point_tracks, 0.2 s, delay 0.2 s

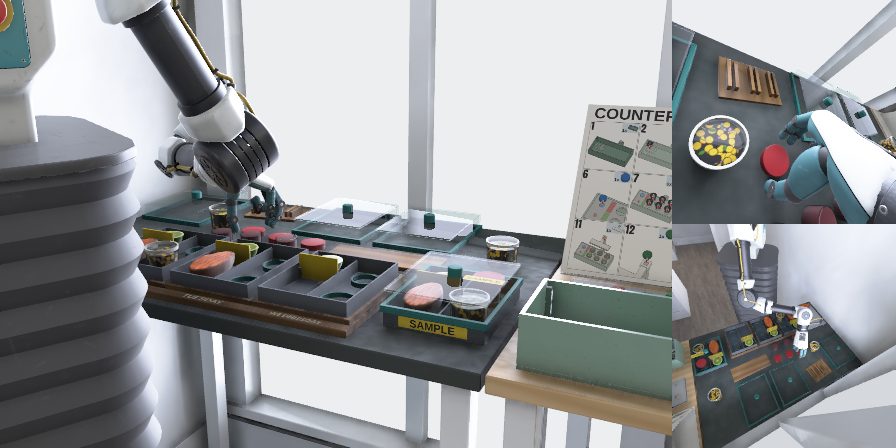R -165 -2 1471, 2 96 28, 84 -17 51, 61, tips 15 9 124, 24 84 126, 6 84 125, -10 40 66, -21 40 59. Base. Camera 439, -2 -96 -28
0: (249.3, 163.1, 1.437)
1: (233.8, 225.6, 1.451)
2: (270.2, 218.9, 1.492)
3: (0.015, 0.009, 0.124)
4: (0.024, 0.084, 0.126)
5: (0.006, 0.084, 0.125)
6: (-0.010, 0.040, 0.066)
7: (-0.021, 0.040, 0.059)
base: (0.000, 0.000, 0.000)

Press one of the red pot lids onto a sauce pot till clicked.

0: (249.6, 169.0, 1.439)
1: (234.1, 231.3, 1.453)
2: (270.5, 224.5, 1.494)
4: (0.024, 0.085, 0.126)
5: (0.006, 0.085, 0.125)
